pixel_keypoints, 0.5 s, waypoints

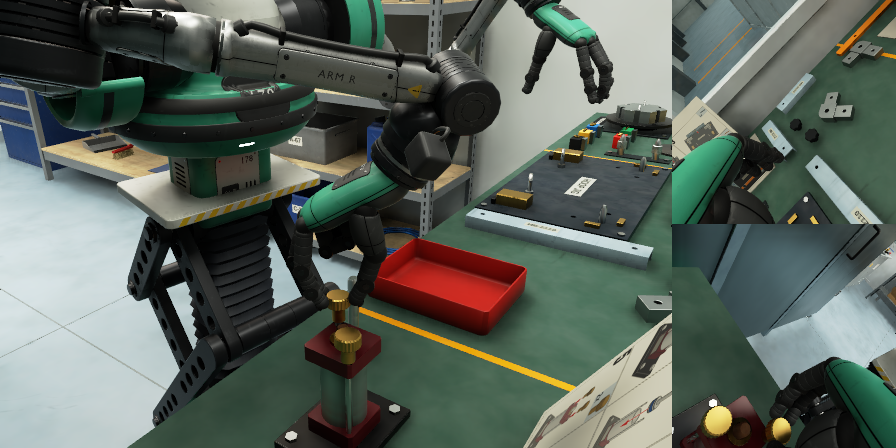R 3 69 556, 3 92 40, -98 -5 20, 18, tips 13 31 123, 24 63 125, 6 65 125, -10 43 55, -22 42 50. L 367 -217 924, 3 92 40, -66 -28 70, 96, tips 15 12 123, 21 -106 124, 4 -106 125, -12 -107 122, -28 -104 102. Base. Camera 435, -2 -92 -40

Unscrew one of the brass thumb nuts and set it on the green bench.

R500427503514601506492599497t501505499i500498500m500494499r500500500l501500500 L732184500 B500500500
